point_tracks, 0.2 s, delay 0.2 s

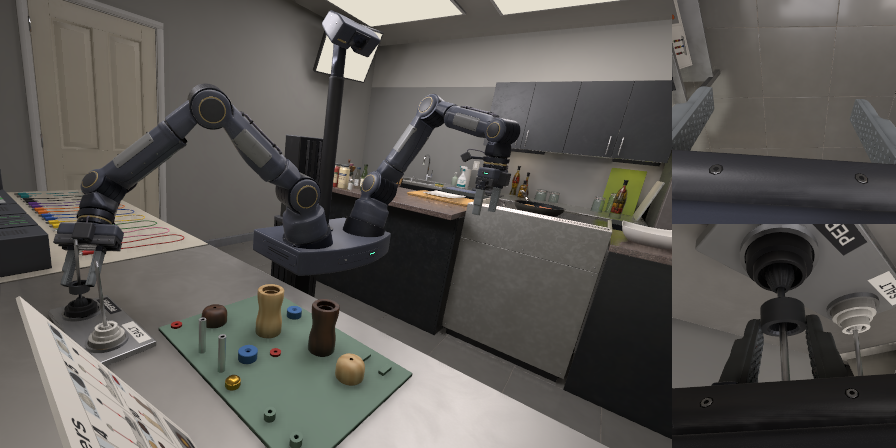R -533 117 688, 5 91 -41, 97 5 24, 33. L 442 -44 984, -11 96 25, 70 -10 70, 110. Base. Camera 1291, 11 -96 -25
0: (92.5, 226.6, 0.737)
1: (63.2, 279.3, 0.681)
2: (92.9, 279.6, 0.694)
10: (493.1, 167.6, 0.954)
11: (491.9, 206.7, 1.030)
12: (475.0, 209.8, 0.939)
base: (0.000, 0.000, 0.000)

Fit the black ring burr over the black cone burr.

0: (93.5, 238.8, 0.746)
1: (67.3, 291.7, 0.691)
2: (91.2, 291.6, 0.701)
10: (493.1, 167.6, 0.954)
11: (491.9, 206.7, 1.030)
12: (475.0, 209.8, 0.938)
